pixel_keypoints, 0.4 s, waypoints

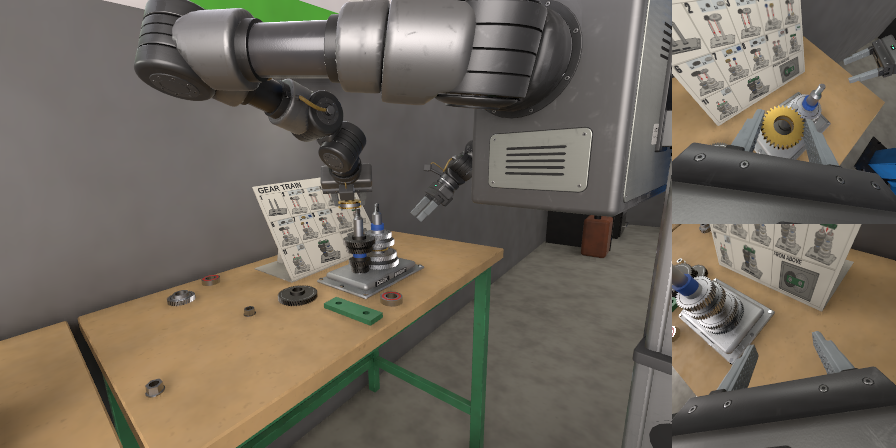R 271 -31 1107, -66 73 16, 0 -22 98, 76. L 34 -59 832, 10 43 90, 99 -3 -10, 54. Base. Camera 358, -6 -97 -22

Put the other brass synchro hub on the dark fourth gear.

R606444500 L517419557532456550508458549 B500500500
